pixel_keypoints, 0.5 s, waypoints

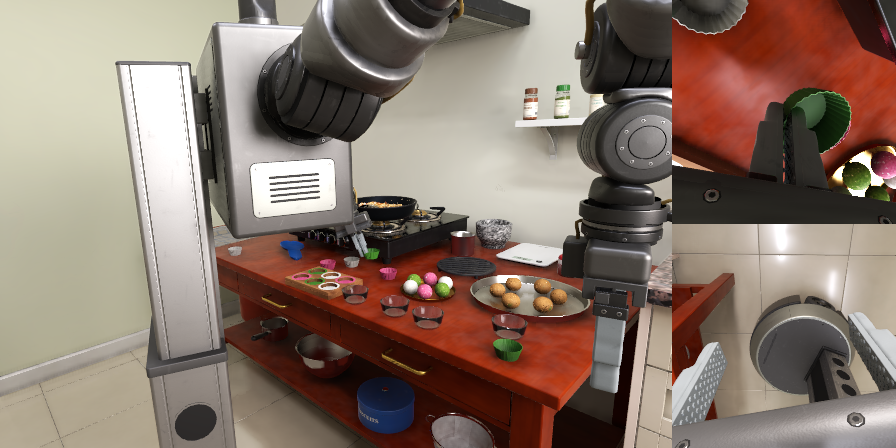R 273 128 424, 5 97 22, -56 21 -80, 92. L 89 90 1350, 37 92 13, 90 -33 -27, 4. Base. Camera 451, -4 -98 -21

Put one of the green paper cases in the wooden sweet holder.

R780516500 L502488499520539495510543499 B500500500
